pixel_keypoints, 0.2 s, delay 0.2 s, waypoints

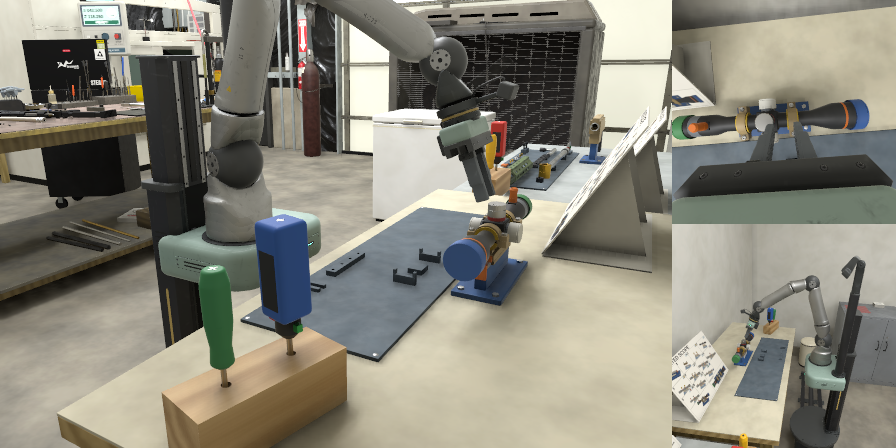R 247 -54 894, 33 94 10, -51 26 -82, 27. Base. Camera 378, -2 -96 -30

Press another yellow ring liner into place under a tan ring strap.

R622381495647479496639489496 B500500500
